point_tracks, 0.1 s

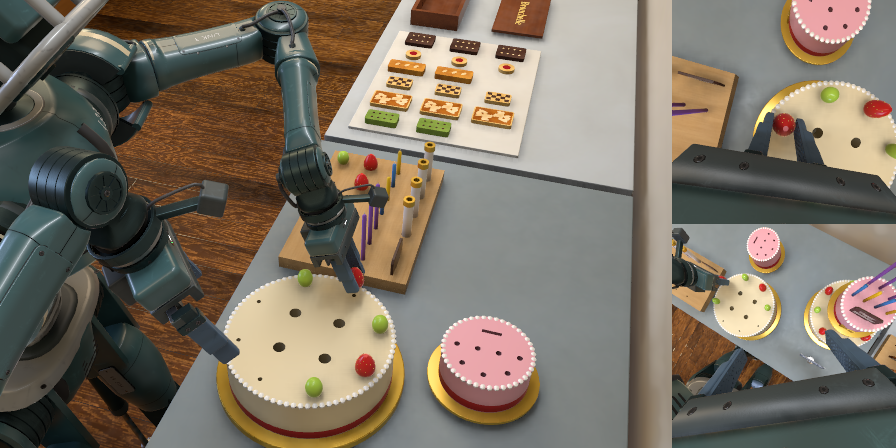R -134 88 770, 37 57 73, 43 59 -68, 110. L 28 83 1177, 34 77 54, -25 63 -73, 29. Base. Camera 1822, 0 -75 -66
0: (138.6, 244.3, 0.682)
1: (186.0, 268.3, 0.814)
2: (225.7, 353.1, 0.726)
10: (326.1, 217.1, 1.112)
11: (349.1, 286.7, 1.160)
12: (356.4, 265.4, 1.195)
base: (0.000, 0.000, 0.000)

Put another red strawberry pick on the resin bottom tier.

10: (326.1, 219.7, 1.116)
11: (349.4, 287.9, 1.165)
12: (355.9, 268.7, 1.197)
